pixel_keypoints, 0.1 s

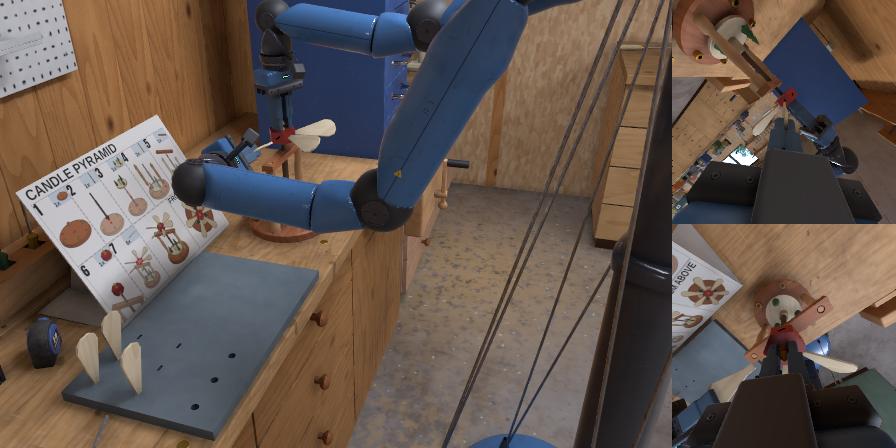R -120 -222 1322, 3 88 48, 72 -35 60, 14. L -169 -140 1196, 29 -32 90, -53 -84 -12, 3. Base. Camera 692, -3 -88 -48

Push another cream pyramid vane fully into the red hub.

R441267500442350503449346497 L392411516418383514422394513 B500500500
